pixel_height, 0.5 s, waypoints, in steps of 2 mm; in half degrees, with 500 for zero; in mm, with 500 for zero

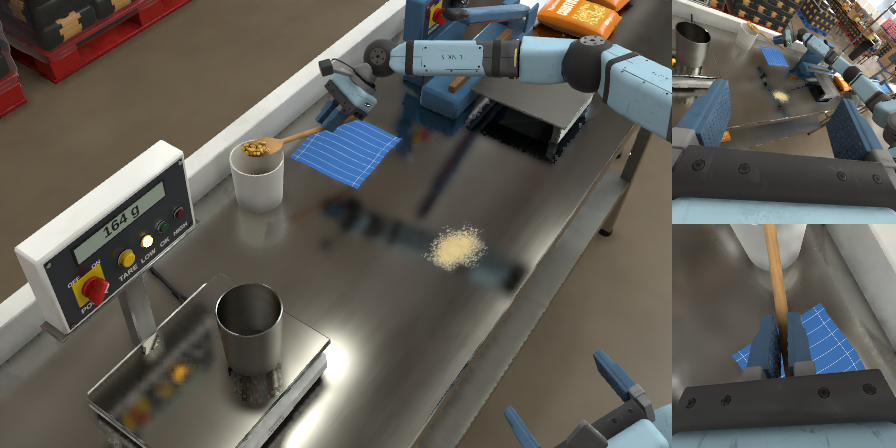R -1 1012 1230, -63 70 -32, -55 -12 83, 11. L 237 666 386, -36 13 92, 84 -39 38, 94. Camera 2040, 1 73 68, 100 -2 0

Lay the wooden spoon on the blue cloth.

R318095543545489462489 L561396687
